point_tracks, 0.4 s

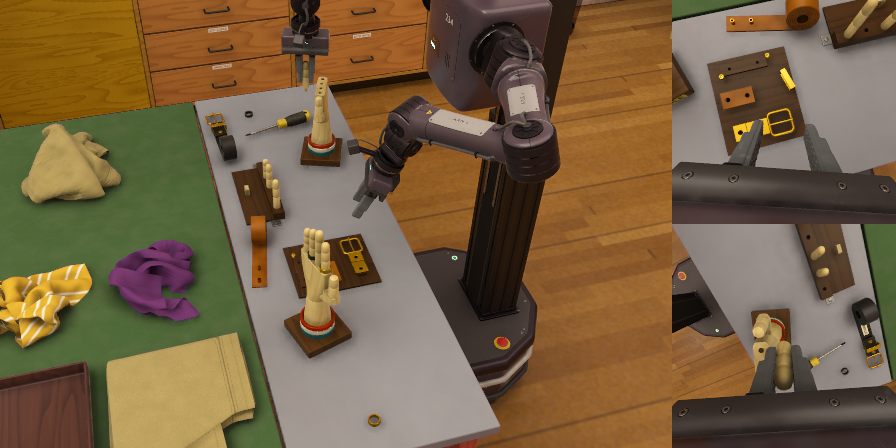R -74 -363 1927, -2 74 67, -100 -5 2, 15. L 51 -44 1766, -44 65 62, 6 -67 74, 46. Camera 1295, 1 -74 -67
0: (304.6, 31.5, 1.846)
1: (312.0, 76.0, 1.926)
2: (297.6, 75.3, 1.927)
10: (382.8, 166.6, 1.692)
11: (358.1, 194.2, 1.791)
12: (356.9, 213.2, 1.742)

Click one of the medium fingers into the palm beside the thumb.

0: (318.5, 28.0, 1.854)
1: (322.7, 72.4, 1.934)
2: (314.7, 72.0, 1.935)
10: (382.9, 166.6, 1.692)
11: (358.2, 194.1, 1.791)
12: (357.0, 213.1, 1.742)
